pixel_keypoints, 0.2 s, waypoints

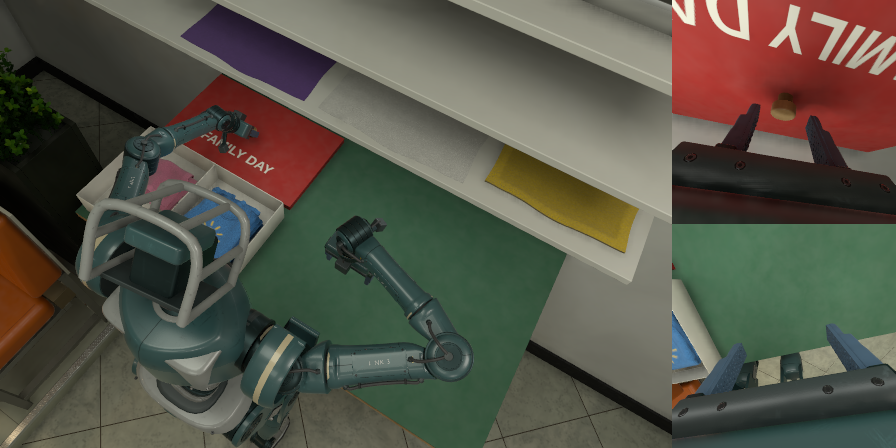R 32 105 1220, -3 40 91, 83 52 -21, 100. L -301 -321 1714, 26 -1 96, -85 -48 23, 58. Base. Camera 1420, 5 -49 -87

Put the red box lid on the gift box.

R515537500 L398350511406353510422366511 B500500500
